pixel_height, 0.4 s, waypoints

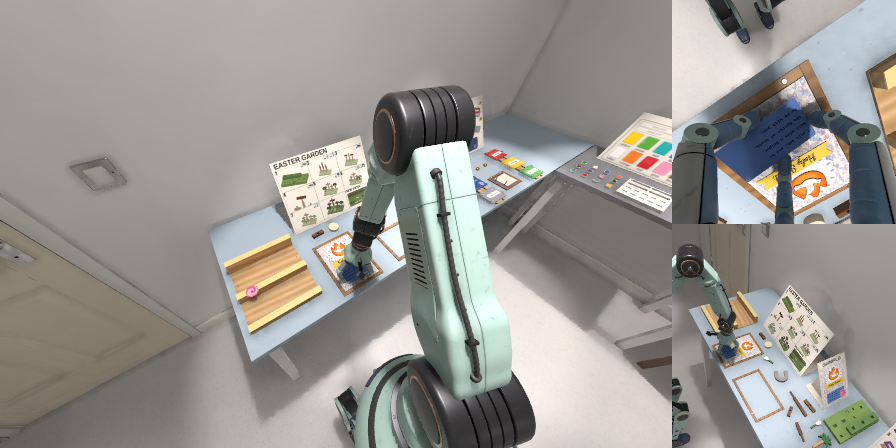R 58 711 408, -12 99 -6, -87 -8 49, 64, tips 0 -40 147, 35 20 147, -34 21 147. Base. Camera 734, 0 75 67, 100 0 0

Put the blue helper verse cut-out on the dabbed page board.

R351272016500501500498t500501500i500500500m500499500 B500500500
